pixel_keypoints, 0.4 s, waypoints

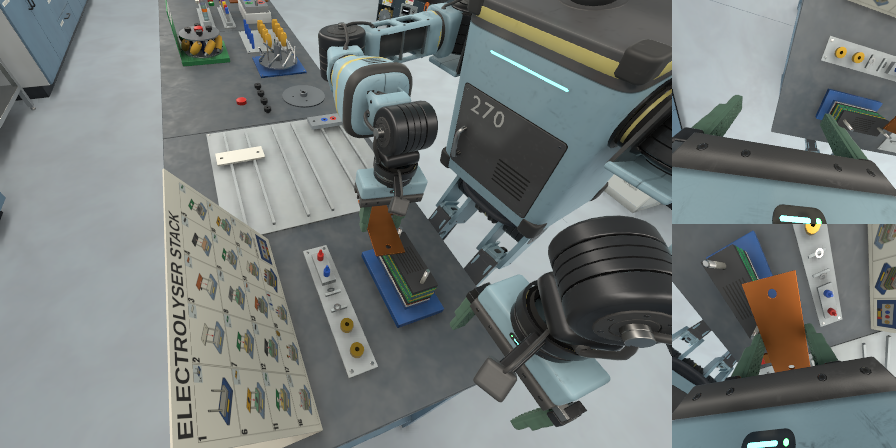R 86 -3 606, -6 65 76, -98 11 -17, 56. L 188 175 382, -5 64 76, -36 -72 59, 110. Base. Camera 619, 6 -64 -76

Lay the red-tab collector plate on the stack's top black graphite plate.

R595451472592513481560525471 L707652498620639499689797498 B500500500
